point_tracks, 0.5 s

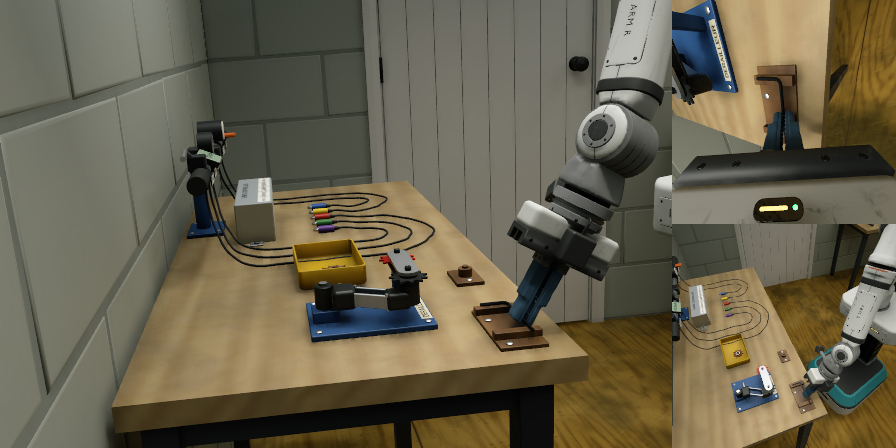R 223 104 859, -43 89 17, 90 40 19, 3. Camera 352, -7 -97 -25
0: (571.7, 221.2, 0.839)
1: (514.4, 307.4, 0.857)
2: (531.1, 314.8, 0.861)

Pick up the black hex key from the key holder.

0: (562.7, 199.3, 0.843)
1: (509.5, 288.1, 0.854)
2: (524.6, 295.0, 0.855)
